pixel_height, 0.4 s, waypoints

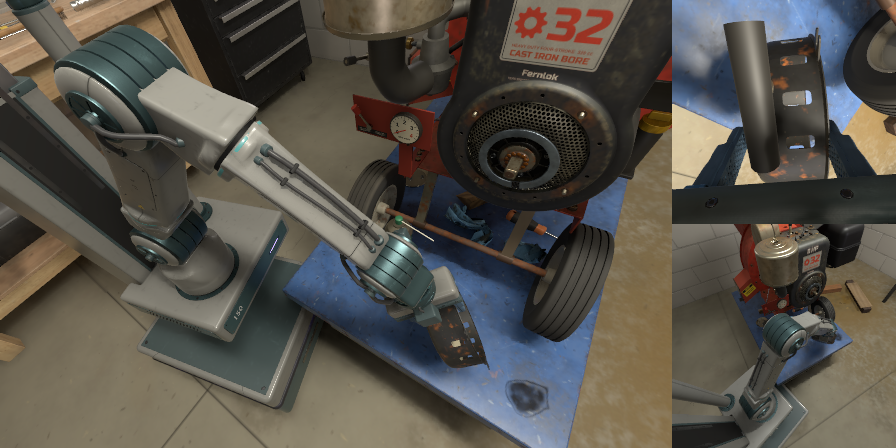R 105 564 214, 40 92 5, 91 -40 11, 68. Base. Camera 775, -12 78 61, 99 15 0

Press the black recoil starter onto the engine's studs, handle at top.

R455277311500446500490 B500500500
